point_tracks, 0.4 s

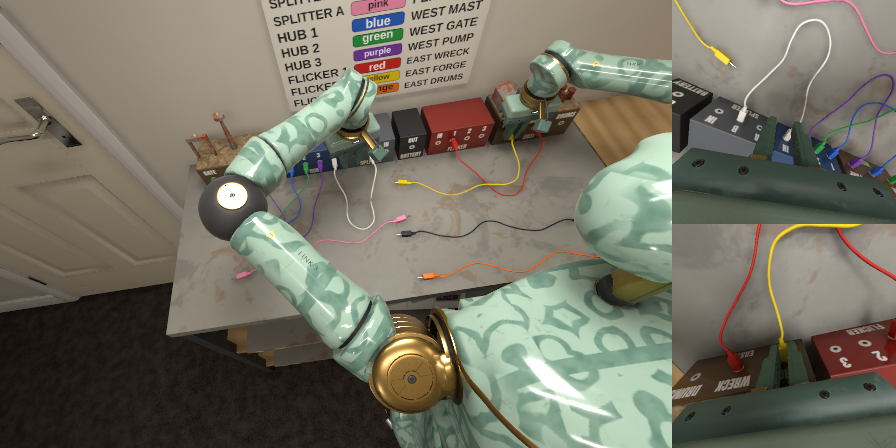R 448 -231 830, 8 38 92, -99 15 2, 11. L 34 -149 765, 3 36 93, -92 37 -11, 22. Base. Camera 692, -9 -50 -86
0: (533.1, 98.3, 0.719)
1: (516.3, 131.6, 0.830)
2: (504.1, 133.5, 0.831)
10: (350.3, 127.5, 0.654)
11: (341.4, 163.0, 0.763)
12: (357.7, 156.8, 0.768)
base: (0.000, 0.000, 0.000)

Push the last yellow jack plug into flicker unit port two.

0: (533.7, 97.5, 0.717)
1: (519.3, 130.8, 0.827)
2: (502.0, 133.5, 0.828)
10: (350.3, 127.6, 0.653)
11: (341.3, 163.0, 0.763)
12: (357.7, 156.8, 0.768)
